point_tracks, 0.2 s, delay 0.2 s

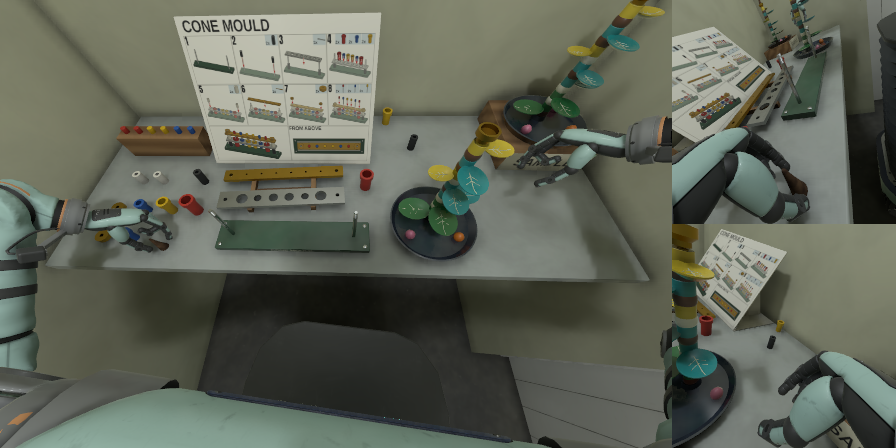R 374 -99 427, -38 54 75, -32 -84 45, 20, tips 12 16 105, 13 62 105, 6 37 62. L -390 39 490, 23 65 73, -77 58 -27, 19, tips 13 -18 105, 13 -61 105, 5 -37 63. Base. Camera 466, -3 -46 -89
0: (613.6, 114.1, 0.337)
1: (538.9, 179.2, 0.418)
2: (523.8, 163.7, 0.436)
3: (0.012, 0.016, 0.105)
4: (0.013, 0.062, 0.105)
5: (0.006, 0.037, 0.062)
10: (102.8, 201.6, 0.403)
11: (147.7, 246.2, 0.485)
12: (165.2, 235.7, 0.496)
13: (0.013, -0.018, 0.105)
14: (0.013, -0.061, 0.105)
15: (0.005, -0.037, 0.063)
base: (0.000, 0.000, 0.000)

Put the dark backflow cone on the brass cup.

0: (613.7, 114.2, 0.337)
1: (539.0, 179.3, 0.418)
2: (523.9, 163.8, 0.436)
5: (0.006, 0.037, 0.063)
10: (104.3, 202.3, 0.405)
11: (149.1, 246.4, 0.487)
12: (165.8, 236.3, 0.497)
13: (0.013, -0.020, 0.105)
14: (0.013, -0.059, 0.105)
15: (0.005, -0.037, 0.062)
